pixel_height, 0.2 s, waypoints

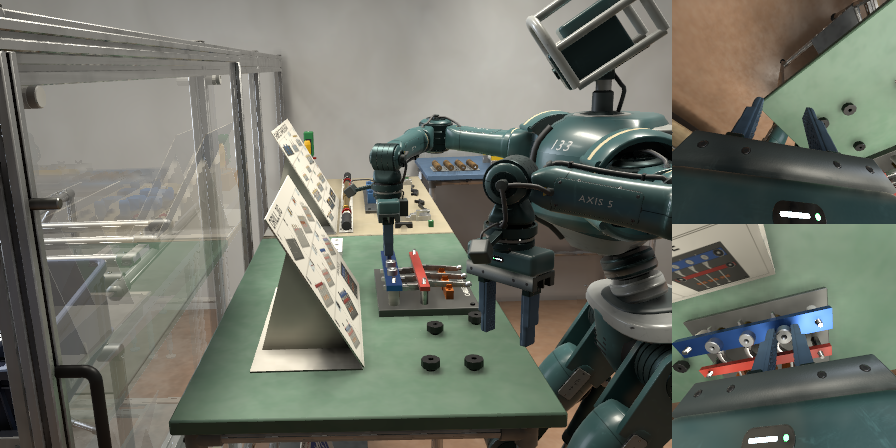R 105 403 1388, 0 100 0, 2 0 100, 20. L 224 359 818, 0 100 0, -60 0 80, 56. Base. Camera 493, -1 24 97, 100 4 0

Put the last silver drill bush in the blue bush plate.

R387250084500500500480 B500500500
